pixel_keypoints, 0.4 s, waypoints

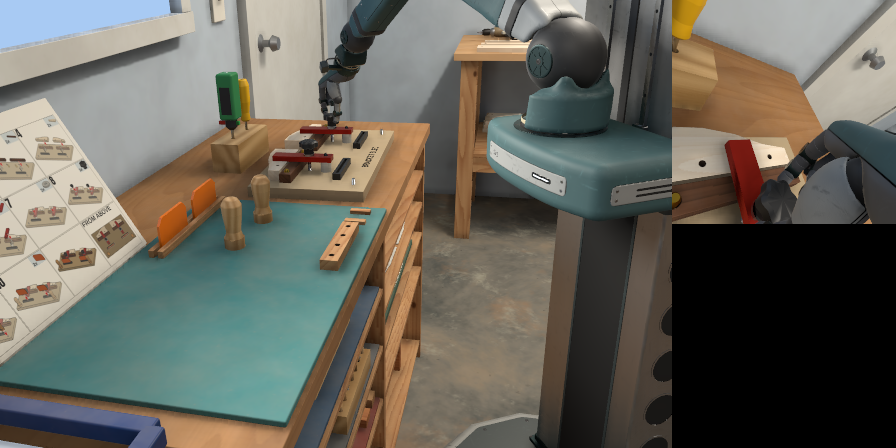R -12 -274 1650, 2 92 39, -46 -34 82, 25, tips 16 20 124, 15 75 126, 6 44 70. Base. Camera 1284, -3 -92 -39

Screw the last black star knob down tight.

R493266500496339504492336496t480513500i518487500m500500499 B500500499
